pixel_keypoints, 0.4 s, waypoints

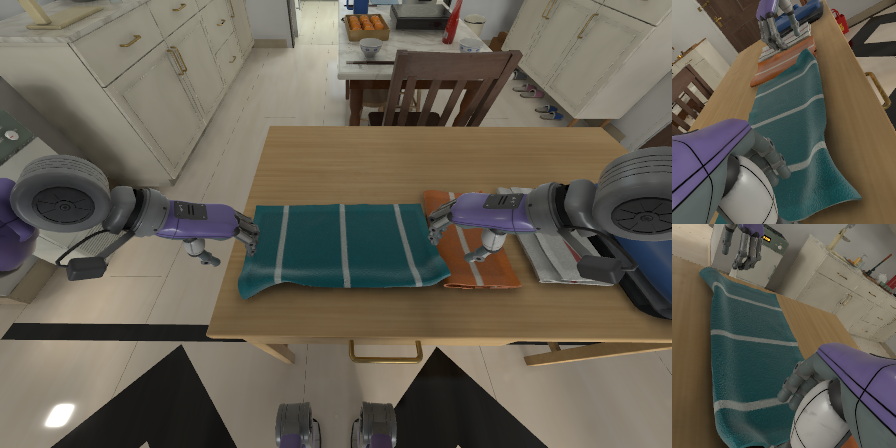R 208 40 414, 0 58 82, -78 -51 36, 46, tips 15 16 124, 21 78 125, 4 78 125, -13 78 121. L -191 56 429, 0 58 81, -92 33 -23, 46, tips 15 -16 124, 21 -77 125, 4 -78 125, -12 -78 122. Base. Head 0 54. Camera 1213, 0 -58 -81

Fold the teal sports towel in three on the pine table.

R544422608550500596520486570t500501500i500499500m500500500r500499500 L368499486378562498419550483t500500500i500500500m500500500r500500500
